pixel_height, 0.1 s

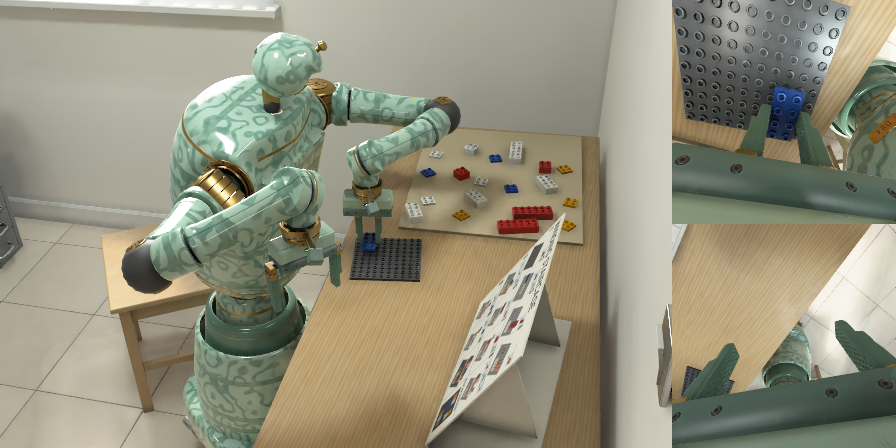R -97 910 1151, 1 100 0, -85 1 -53, 110. L 25 1102 1589, 0 100 1, -99 0 12, 31. Base. Camera 1144, -3 56 83, 100 5 0

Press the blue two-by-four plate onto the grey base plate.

L367239036500500500489 B500500500
